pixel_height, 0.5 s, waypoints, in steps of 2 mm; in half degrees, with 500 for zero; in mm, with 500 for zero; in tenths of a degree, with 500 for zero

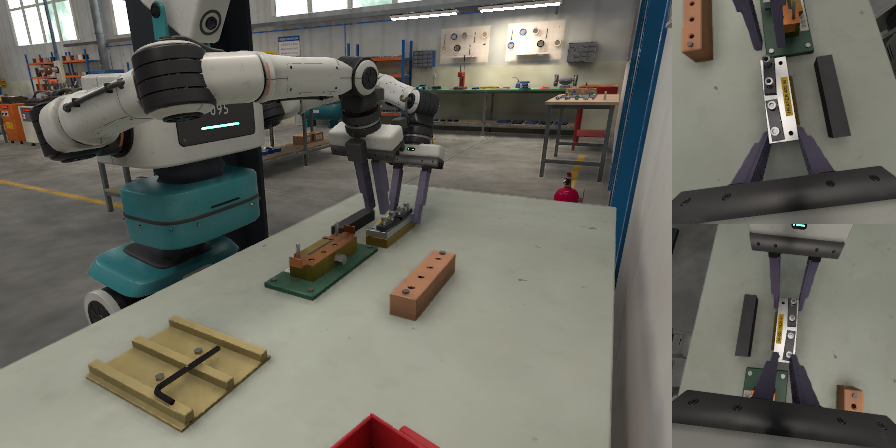R 75 249 833, 17 94 29, 83 2 -56, 20. L 148 315 952, -18 94 -29, -86 0 52, 48. Base. Camera 1137, -1 33 95, 100 3 0

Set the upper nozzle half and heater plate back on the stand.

R376204444500495497540 L403215412499500500490
